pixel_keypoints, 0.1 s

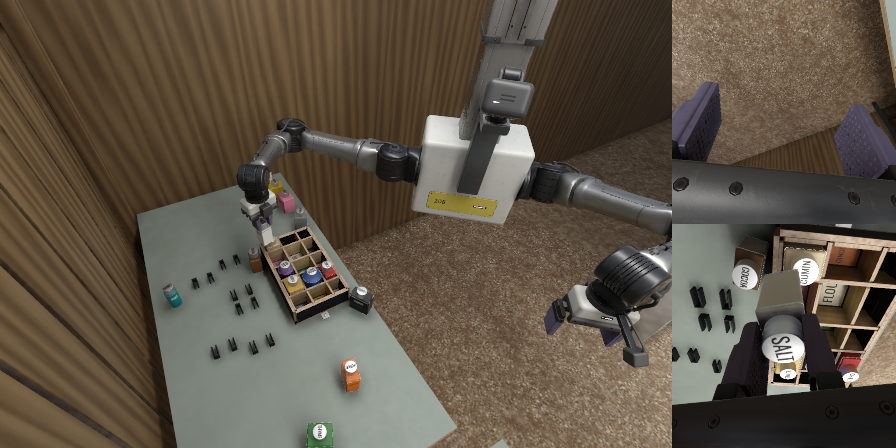R -231 -6 1093, -1 72 70, 73 -47 50, 30. L 478 208 687, 0 72 70, -97 -16 16, 94. Camera 961, 0 -72 -70

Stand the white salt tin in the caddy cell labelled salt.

R435460476437507485443503471 L773603500709647500772665500
